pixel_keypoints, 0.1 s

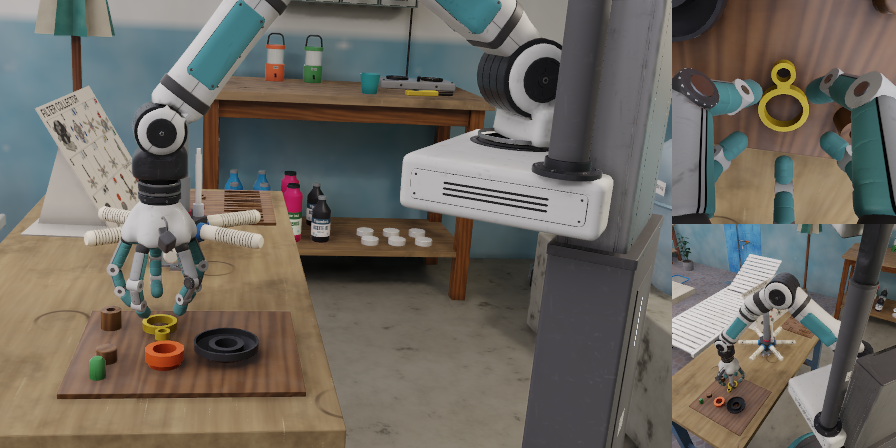R -259 109 1162, -6 96 27, -80 -21 56, 66, tips 0 -41 146, 39 -13 147, 24 33 147, -24 33 147, -39 -13 147. Base. Camera 482, 6 -96 -27

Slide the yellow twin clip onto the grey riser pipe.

R324492500346622499304597502t500502500i498501500m511514501r501498500l503501500 B500500500
